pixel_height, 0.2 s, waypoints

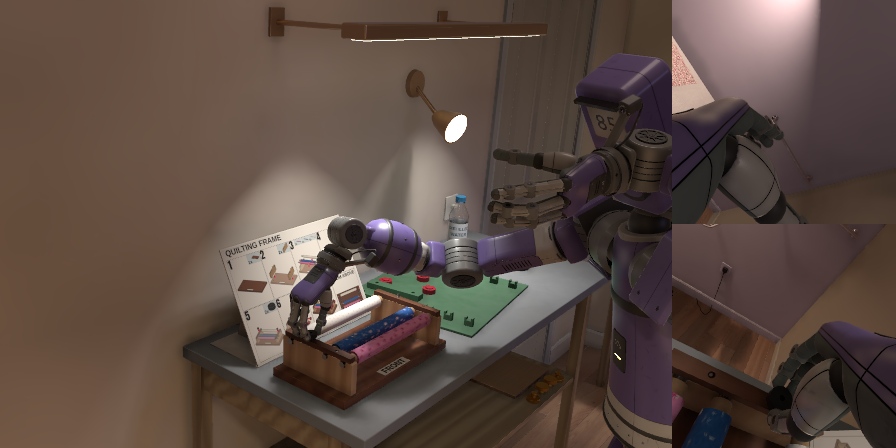R -21 683 1394, 0 100 0, -74 0 -68, 20, tips 14 31 124, 24 66 125, 6 66 125, -10 41 65. L 223 216 914, -98 1 20, 19 -28 94, 96, tips 15 12 123, 21 -106 124, 4 -106 125, -13 -107 122. Base. Camera 805, 1 30 95, 100 -4 0

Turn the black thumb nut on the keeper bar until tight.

R310330123500559500484t502511497i499495499m500496498r500500497 L501175590 B500500500
